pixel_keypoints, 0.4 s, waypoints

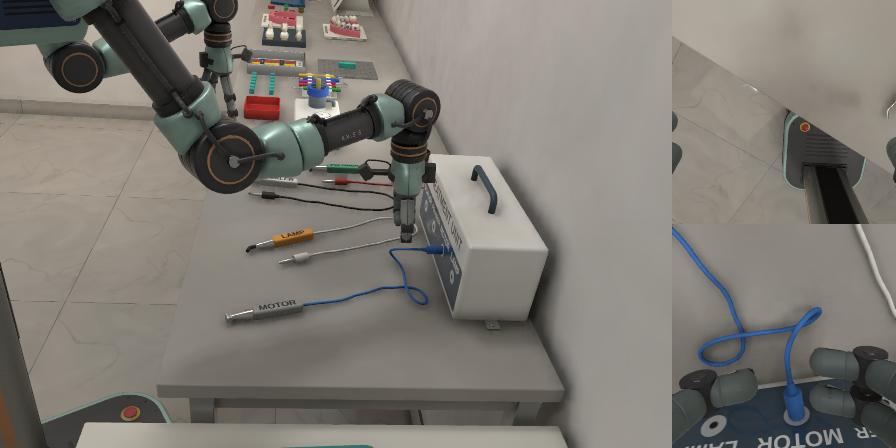R 122 13 1066, 2 85 53, 6 -53 85, 28, tips 0 -23 129, 12 22 131, -12 22 131. L -270 -268 1388, -8 85 53, 55 48 -68, 126, tips 0 75 145, 12 -74 147, -12 -74 147. Base. Camera 655, 8 -85 -53

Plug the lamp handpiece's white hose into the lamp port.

R542415503532516499548498497t500499500i500500500m500499500 L382249500 B500500500
